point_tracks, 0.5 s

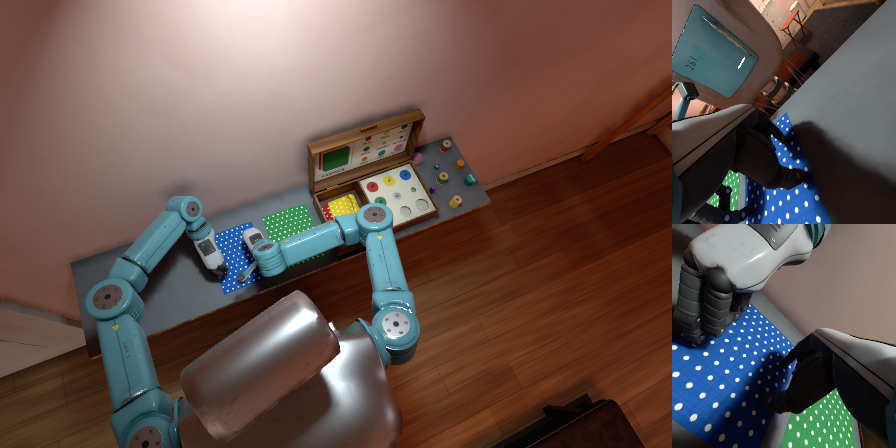R -243 77 1162, -10 37 93, -45 -84 29, 30, tips 15 15 124, 15 78 125, 6 43 74. L -344 118 1136, 2 33 94, -51 -81 29, 30, tips 15 -16 124, 15 -78 126, 7 -44 74. Base. Camera 1136, 9 -38 -92
0: (250.3, 235.1, 1.051)
1: (257.8, 255.7, 1.155)
2: (251.2, 241.3, 1.169)
3: (0.015, 0.015, 0.124)
4: (0.015, 0.078, 0.125)
5: (0.006, 0.043, 0.074)
10: (204.7, 252.3, 1.023)
11: (214.9, 255.8, 1.143)
12: (222.1, 270.0, 1.128)
13: (0.015, -0.016, 0.124)
14: (0.015, -0.078, 0.126)
15: (0.007, -0.044, 0.074)
base: (0.000, 0.000, 0.000)

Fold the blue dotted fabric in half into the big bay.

0: (251.4, 237.2, 1.052)
1: (258.3, 256.4, 1.157)
2: (252.8, 244.4, 1.169)
3: (0.015, 0.020, 0.124)
4: (0.015, 0.072, 0.126)
10: (205.6, 254.2, 1.024)
11: (216.9, 260.1, 1.142)
12: (221.6, 269.4, 1.132)
13: (0.015, -0.020, 0.124)
14: (0.015, -0.071, 0.126)
15: (0.007, -0.044, 0.073)
